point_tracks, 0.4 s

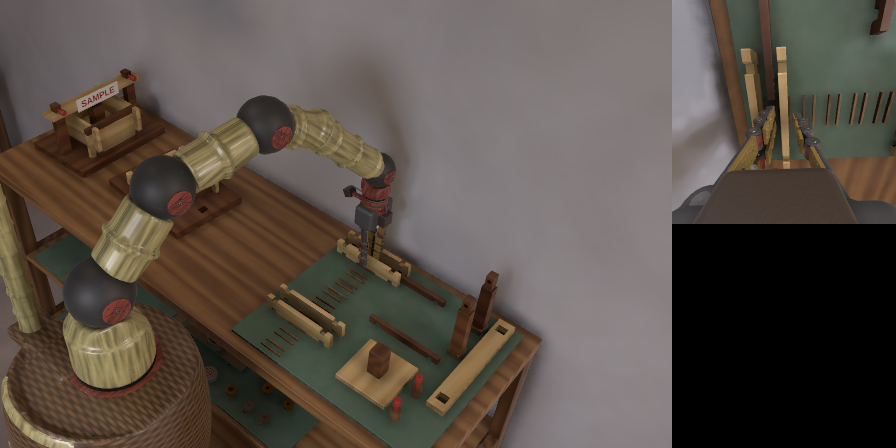R 84 80 1899, -5 75 66, -64 49 -60, 28. Base. Camera 2161, 5 -75 -66
0: (371.5, 218.9, 1.819)
1: (373.0, 249.0, 1.913)
2: (361.8, 258.4, 1.885)
base: (0.000, 0.000, 0.000)

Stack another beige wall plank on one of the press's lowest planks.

0: (371.8, 219.2, 1.820)
1: (370.8, 251.3, 1.908)
2: (364.6, 256.6, 1.892)
